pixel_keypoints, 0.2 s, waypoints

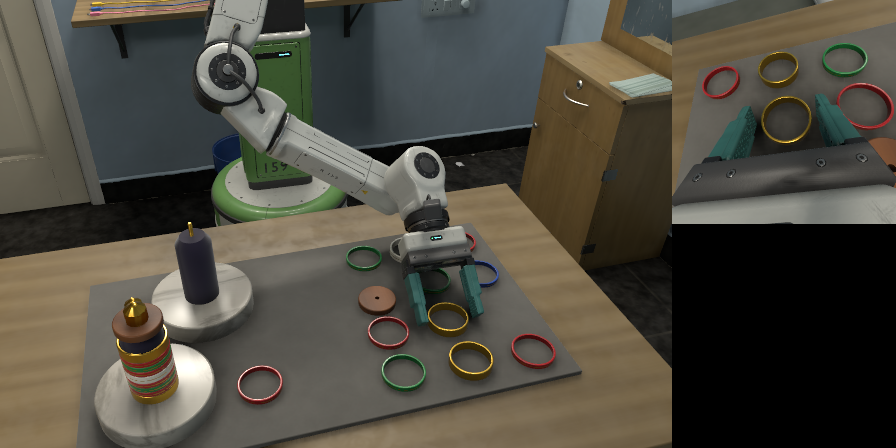R 165 129 913, 18 92 -34, -98 13 -16, 73. Base. Camera 669, -1 -81 -58

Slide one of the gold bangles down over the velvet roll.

R593516500635624499587635502 B500500500
